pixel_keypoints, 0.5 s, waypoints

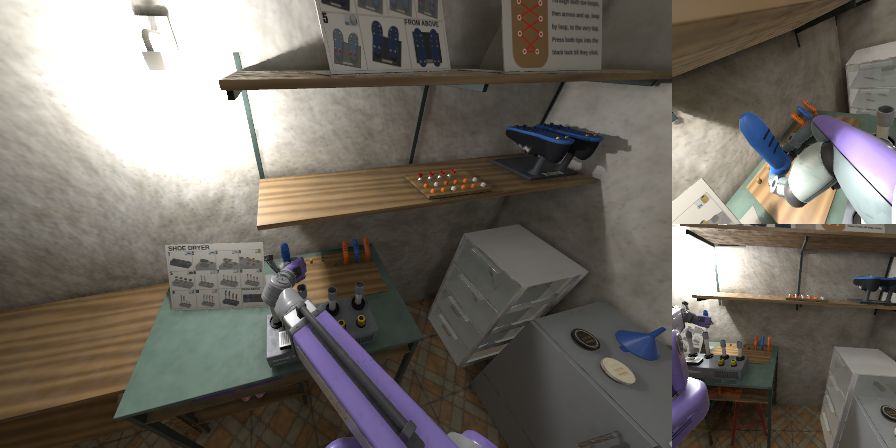R -181 145 837, -53 3 85, 81 -26 52, 20, tips 15 28 122, 23 63 123, 6 62 124, -8 28 64, -17 31 56. Base. Camera 922, 0 -80 -60

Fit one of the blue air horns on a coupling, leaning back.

R437573386430578415437576403t502514495i499496499m500493497r500500499l501500501
